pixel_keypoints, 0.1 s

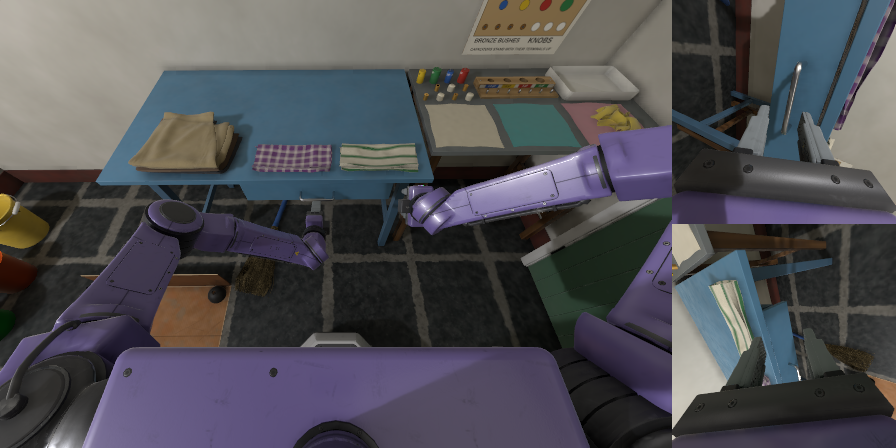R 199 -60 684, 0 -17 99, 0 99 17, 50. L -65 -48 840, 0 -61 79, 0 -79 -61, 39. Base. Head 0 60. Camera 1439, 0 -50 -87

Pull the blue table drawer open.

L478502515480461517481478509 B500500500
